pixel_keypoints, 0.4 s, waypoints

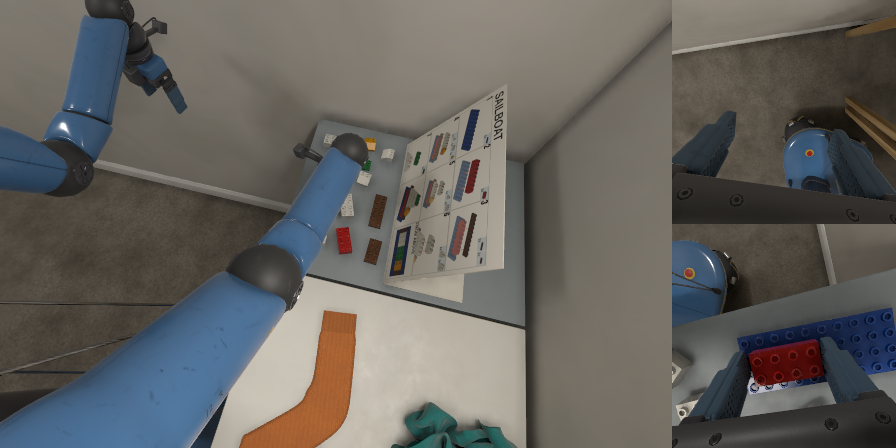R -49 -74 824, -34 30 89, 29 -87 40, 73. L -433 -320 808, -3 39 92, 85 50 -19, 94. Base. Camera 1512, 5 -40 -91

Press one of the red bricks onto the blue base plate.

R494427499473482497486433501 L303249499345325499312297499 B499500500
